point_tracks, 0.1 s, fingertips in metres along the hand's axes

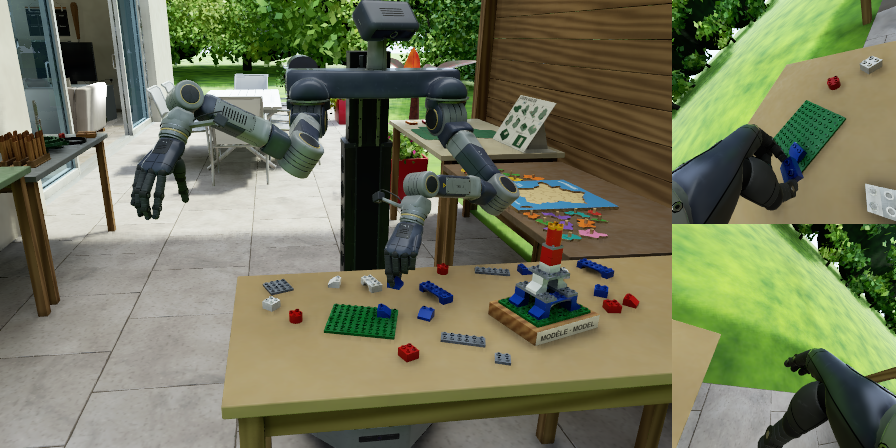R -350 -40 1112, -1 94 33, -29 32 -90, 96, tips 15 -12 123, 21 106 124, 4 106 125, -13 107 122, -28 104 102. L 143 131 1277, 0 94 35, 46 -31 84, 15, tips 15 -26 124, 15 -67 125, 7 -45 62, -10 -42 56, -22 -42 51. Base. Camera 632, 0 -94 -33
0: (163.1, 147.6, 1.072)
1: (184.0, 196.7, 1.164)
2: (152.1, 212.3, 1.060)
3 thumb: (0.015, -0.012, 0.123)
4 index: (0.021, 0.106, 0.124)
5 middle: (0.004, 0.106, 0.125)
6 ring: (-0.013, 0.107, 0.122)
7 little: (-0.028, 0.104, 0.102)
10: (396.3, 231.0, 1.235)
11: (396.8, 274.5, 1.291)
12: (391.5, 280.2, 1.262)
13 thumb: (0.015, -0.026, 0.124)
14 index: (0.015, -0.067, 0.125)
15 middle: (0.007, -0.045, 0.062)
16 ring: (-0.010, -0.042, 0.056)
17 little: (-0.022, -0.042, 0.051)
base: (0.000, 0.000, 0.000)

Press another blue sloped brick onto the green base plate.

0: (163.1, 147.7, 1.072)
1: (184.0, 196.8, 1.164)
2: (152.2, 212.4, 1.060)
10: (390.6, 239.1, 1.191)
11: (390.0, 285.4, 1.239)
12: (387.9, 289.0, 1.221)
13 thumb: (0.016, -0.039, 0.121)
14 index: (0.017, -0.054, 0.122)
15 middle: (0.007, -0.045, 0.063)
16 ring: (-0.010, -0.042, 0.057)
